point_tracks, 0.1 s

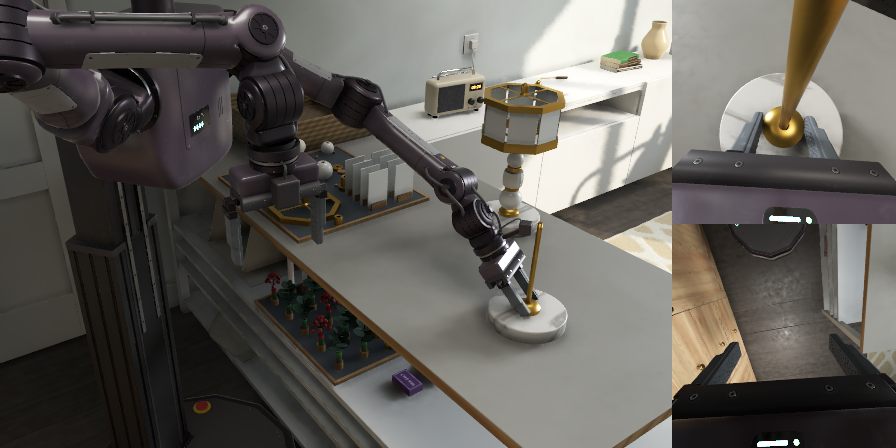R -80 28 936, 0 88 48, 88 -23 41, 110. L 393 161 1386, 56 83 7, -52 41 -75, 51. Base. Camera 1594, -1 -88 -48
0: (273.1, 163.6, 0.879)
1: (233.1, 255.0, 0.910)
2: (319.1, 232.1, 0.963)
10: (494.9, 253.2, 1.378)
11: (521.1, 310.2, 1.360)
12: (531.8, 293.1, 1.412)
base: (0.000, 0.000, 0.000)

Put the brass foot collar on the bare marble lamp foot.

0: (273.0, 163.7, 0.879)
1: (233.0, 255.0, 0.910)
2: (319.0, 232.1, 0.963)
10: (494.9, 253.6, 1.377)
11: (520.0, 312.5, 1.354)
12: (532.8, 291.9, 1.417)
